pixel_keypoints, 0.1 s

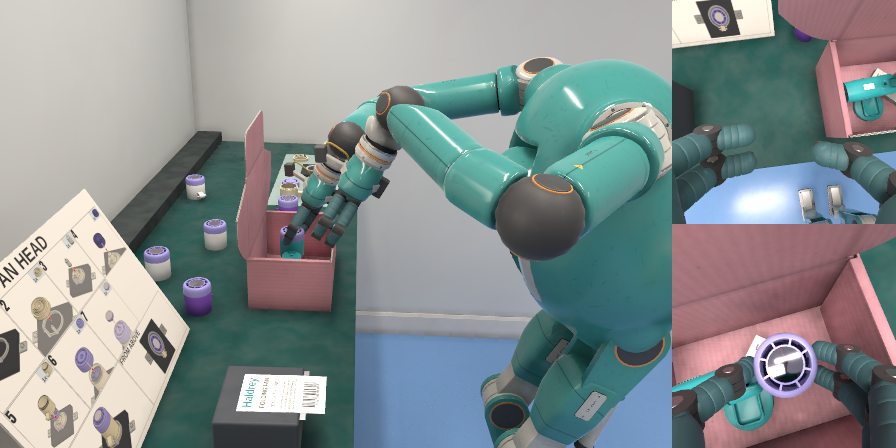R -88 18 1267, -47 75 47, 28 -38 88, 42, tips 0 -30 145, 12 30 146, -12 30 146. L -16 16 990, -47 77 43, 20 -38 90, 40, tips 0 29 130, 12 -28 131, -12 -28 130. Base. Camera 607, 2 -92 -39

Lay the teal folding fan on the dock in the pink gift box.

R483457506454530511461517500t500521493i500482496m500483495 L525424500493502502485526498t500500500i500500500m500500500 B500500500
